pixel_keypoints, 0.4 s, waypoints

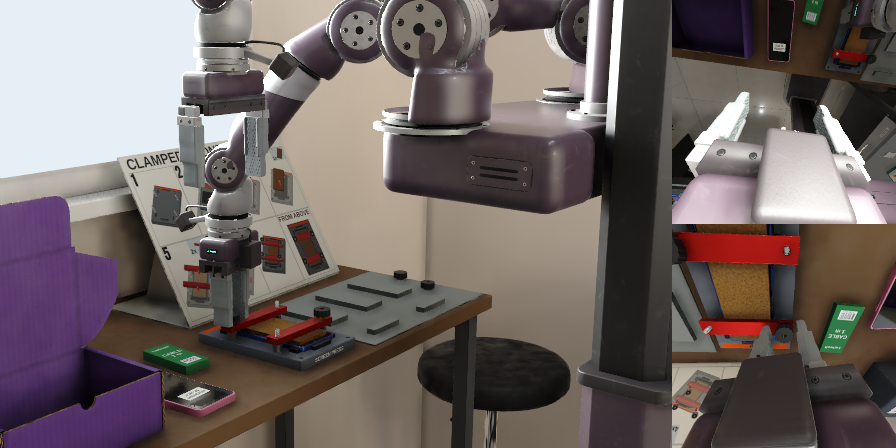R -157 135 1449, 0 98 22, -42 20 -89, 35. L -136 -65 1188, 0 98 22, 64 -16 75, 94. Base. Camera 497, 0 -98 -22

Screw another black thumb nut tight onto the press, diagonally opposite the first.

R393517500405630492385637509 L387274500422412500355429500 B500500500
